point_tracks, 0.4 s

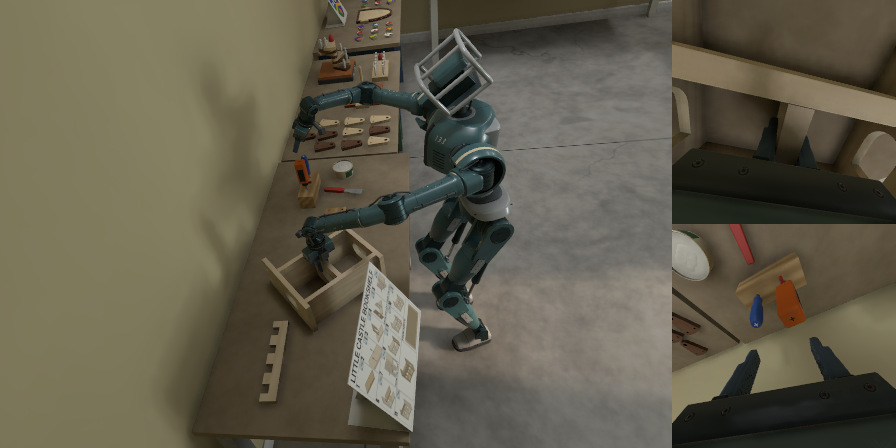R -157 -339 1987, -26 59 77, -33 69 -64, 70. L -48 160 1752, 17 71 68, 80 -51 33, 18. Base. Camera 1386, -17 -71 -68
0: (304.0, 122.1, 1.896)
1: (302.2, 137.4, 2.016)
2: (294.1, 149.6, 1.959)
10: (316.0, 243.9, 1.671)
11: (326.3, 263.0, 1.759)
12: (318.2, 268.4, 1.746)
base: (0.000, 0.000, 0.000)

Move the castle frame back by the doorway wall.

0: (304.1, 122.1, 1.895)
1: (302.3, 137.4, 2.016)
2: (294.2, 149.6, 1.958)
10: (318.2, 244.3, 1.650)
11: (325.1, 263.2, 1.742)
12: (320.7, 266.1, 1.735)
